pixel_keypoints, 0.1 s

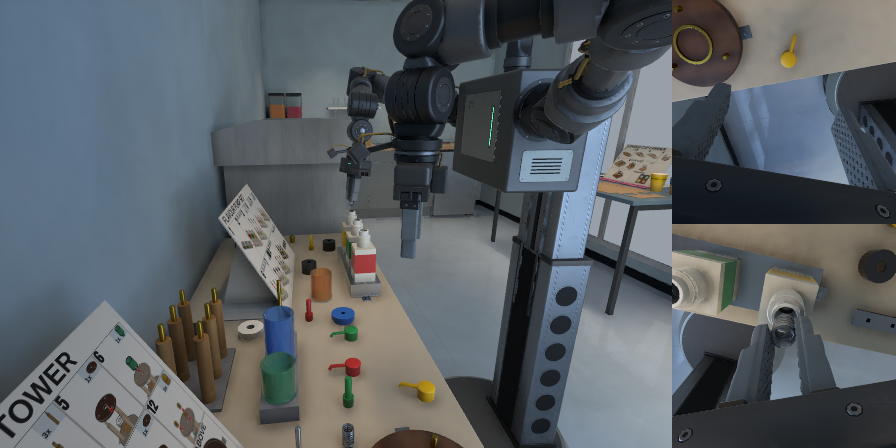R 51 -90 1177, -11 97 22, -53 -24 81, 18. L 116 24 555, 1 96 29, 29 -28 91, 78. Base. Camera 486, -1 -96 -29

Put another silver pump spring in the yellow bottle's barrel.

R519408503517464507512462500 B500500500
